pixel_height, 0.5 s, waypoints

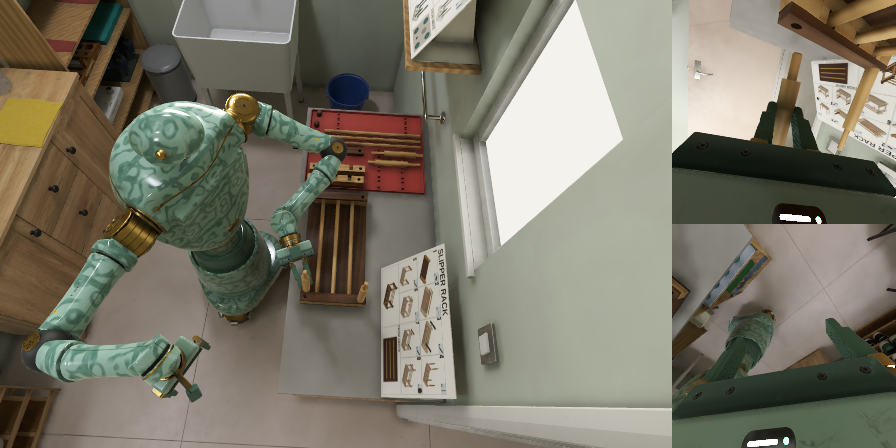R -321 987 77, 0 100 0, -51 0 -86, 110. L -57 1142 339, 35 25 -90, 93 1 36, 22. Base. Camera 1297, 3 90 43, 100 -3 0

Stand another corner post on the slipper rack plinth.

R188367310 L303287131496503498478 B500500500
